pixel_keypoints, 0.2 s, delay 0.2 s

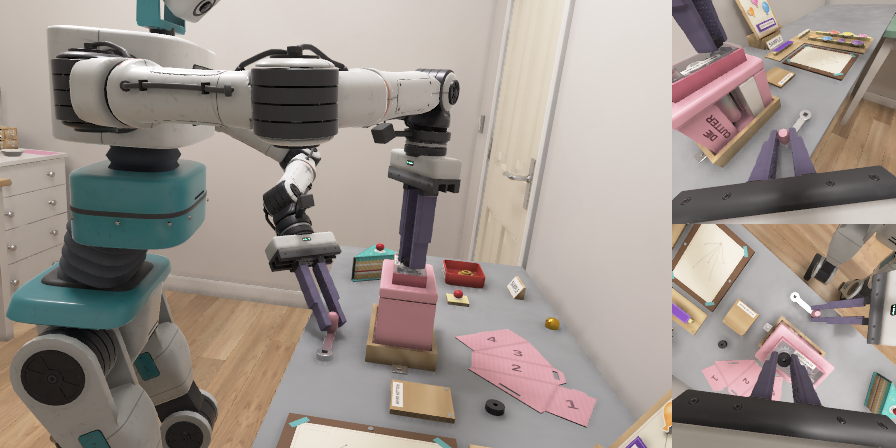R 121 54 793, -8 97 24, -40 -25 88, 23. L -8 166 854, 37 82 -43, -81 6 -58, 20. Base. Camera 396, 8 -97 -24

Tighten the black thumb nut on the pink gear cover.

R583439500573551513576547487 L471553500490644507499641493 B500500500
